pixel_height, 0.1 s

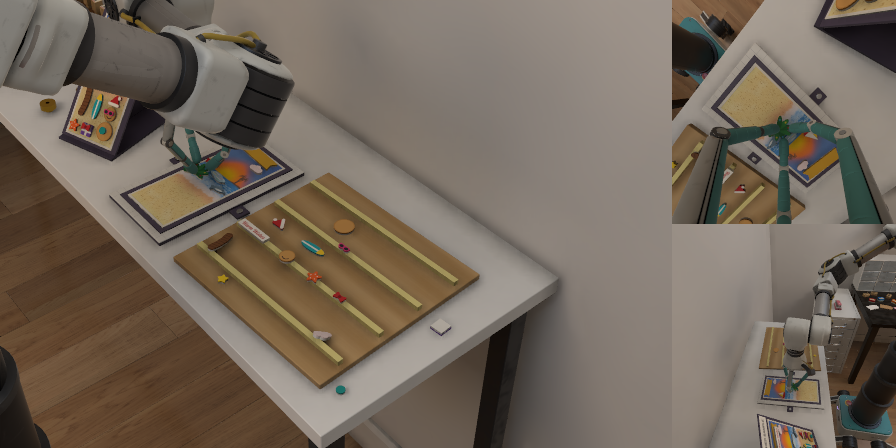R -210 879 1180, -1 100 -1, 60 1 80, 17, tips 0 -15 198, 14 8 198, -13 7 199. Base. Camera 925, 0 65 76, 100 0 0

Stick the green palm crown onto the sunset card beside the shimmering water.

R190160039501527499485t500510497i485491494m516491494 B500500500
